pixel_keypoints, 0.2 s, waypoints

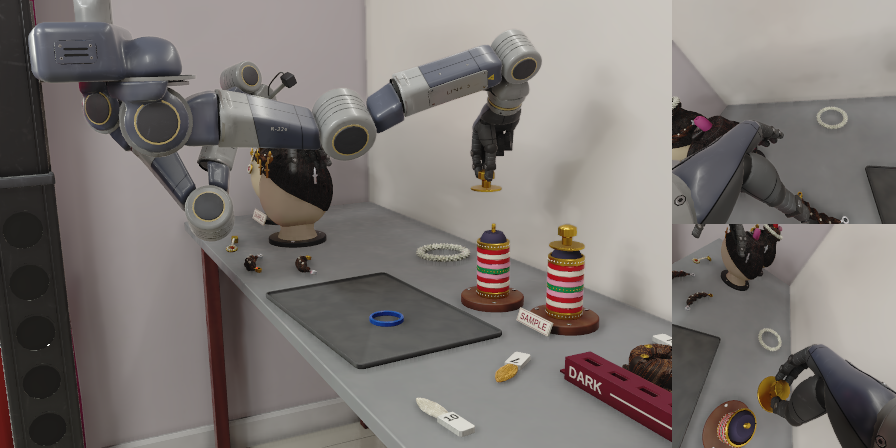R 277 -96 1336, 3 97 22, -5 -22 97, 22, tips 15 27 124, 24 64 125, 6 64 125, -10 42 56, -22 41 51. L -58 -129 1588, 30 95 1, -60 19 -78, 96, tips 15 12 123, 21 -106 124, 4 -106 125, -13 -107 122, -28 -104 102. Base. Camera 1209, -3 -97 -22

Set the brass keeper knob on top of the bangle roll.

R650323499651423505647420494t501515496i499493498m500493497r499500500l500500500 L457333500 B500500500
